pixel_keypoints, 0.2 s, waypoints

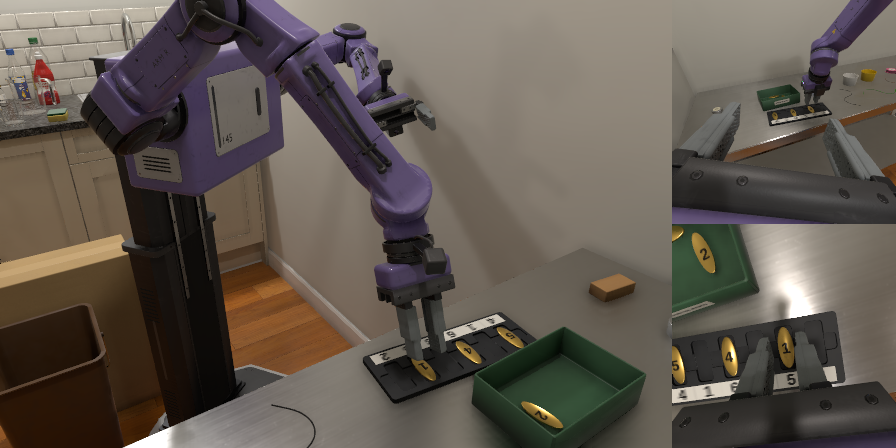R 123 168 694, 18 98 9, -91 20 -36, 27. L 135 -182 978, 21 53 -82, -95 32 -4, 94. Camera 501, -3 -90 -43

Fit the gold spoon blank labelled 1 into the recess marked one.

R574573506 L550328500
